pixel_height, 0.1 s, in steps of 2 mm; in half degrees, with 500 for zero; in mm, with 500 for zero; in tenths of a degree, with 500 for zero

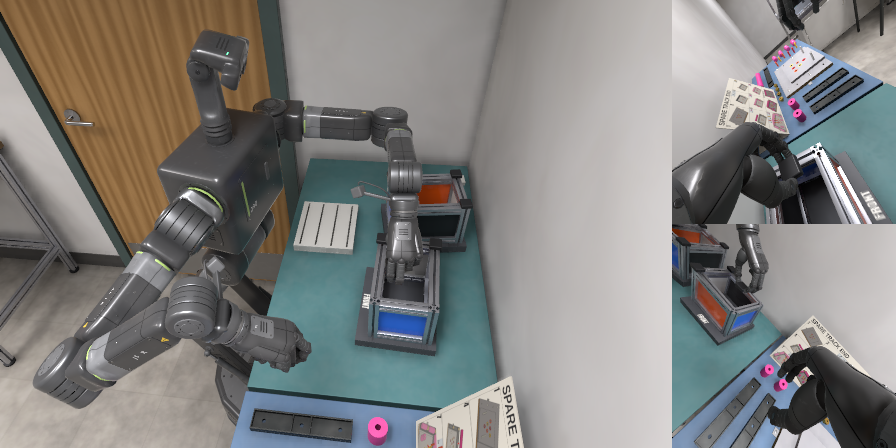R -125 731 397, 0 100 0, 99 0 11, 43, tips 15 18 124, 24 75 126, 6 76 125, -10 40 66, -22 39 59. L 112 799 646, 1 100 0, 6 0 100, 27, tips 15 -24 124, 23 -66 125, 6 -66 125, -10 -43 56, -22 -42 51. Base. Camera 1904, -2 70 71, 100 3 0

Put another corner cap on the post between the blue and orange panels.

R278355586500500500500t500500500i500500500r500500500l500500499 L379285541499511500486t503474491i498514496m500512495r500500500l500500500 B500500500
